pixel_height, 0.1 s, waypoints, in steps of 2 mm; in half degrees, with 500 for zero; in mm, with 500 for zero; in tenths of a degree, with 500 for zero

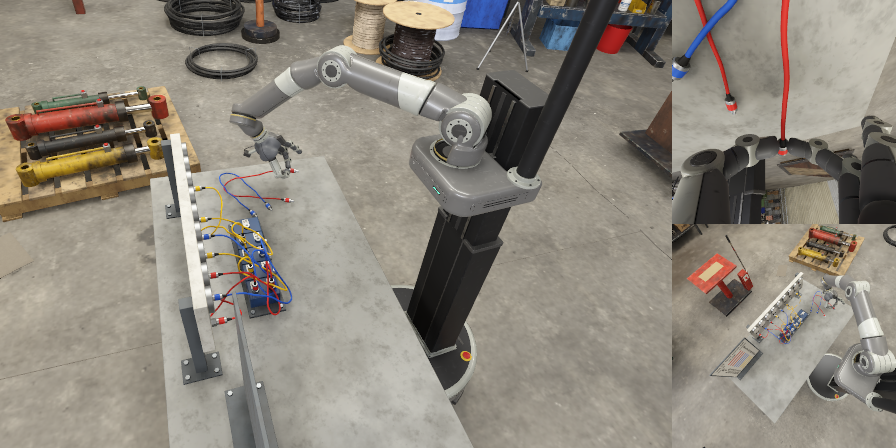R -97 1061 1385, 53 84 9, 5 -14 99, 8, tips 0 -18 158, 30 107 171, 0 13 161, -30 96 176. Base. Camera 1989, 5 69 72, 100 -8 0

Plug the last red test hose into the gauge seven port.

R282160483500499500492t500510494i500494502m500486492r500498500 B500500500
